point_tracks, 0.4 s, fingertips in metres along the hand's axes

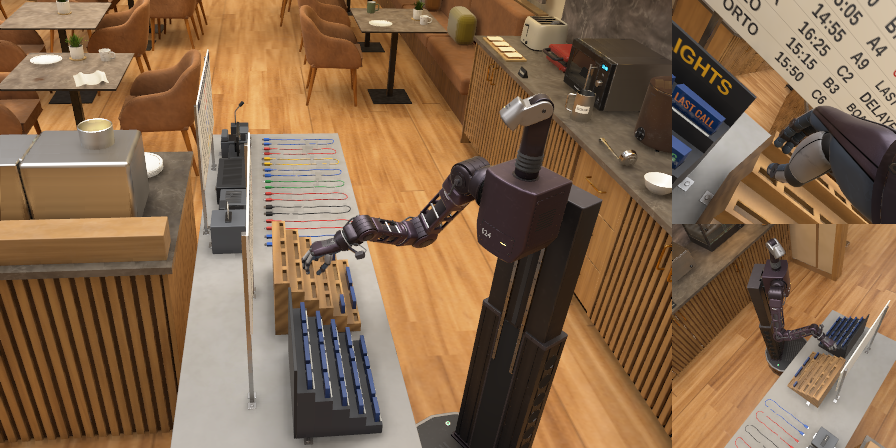R -67 140 1855, -34 81 47, -93 -22 -30, 20, tips 12 23 105, 20 56 106, 5 56 105, -8 34 55, -18 33 49. Base. Camera 1379, 4 -84 -54
0: (326.0, 237.7, 1.798)
1: (318.9, 271.2, 1.861)
2: (306.2, 268.5, 1.849)
3 thumb: (0.012, 0.023, 0.105)
4 index: (0.020, 0.056, 0.106)
5 middle: (0.005, 0.056, 0.105)
6 ring: (-0.008, 0.034, 0.055)
7 little: (-0.018, 0.033, 0.049)
base: (0.000, 0.000, 0.000)

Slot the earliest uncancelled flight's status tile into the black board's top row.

0: (326.0, 236.5, 1.802)
1: (319.0, 269.8, 1.865)
2: (306.3, 267.2, 1.854)
